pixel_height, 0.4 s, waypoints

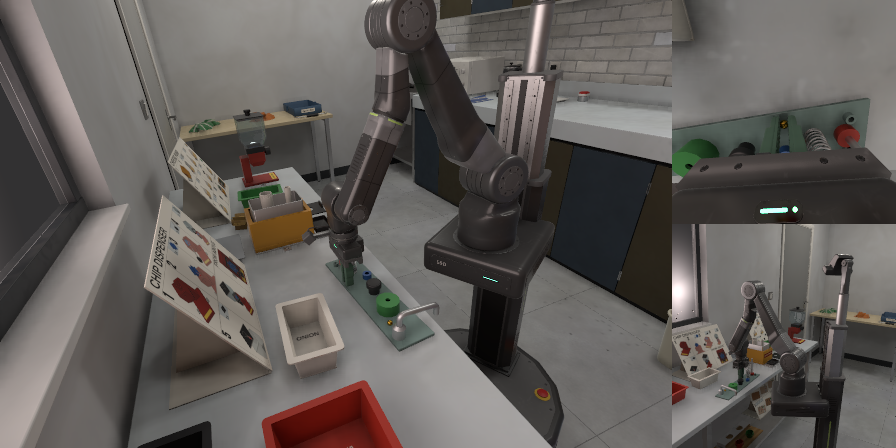R -20 543 746, 0 100 0, -35 0 94, 11. Base. Camera 564, -4 45 89, 100 9 0

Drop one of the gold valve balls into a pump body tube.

R338240126500500500489 B500500500
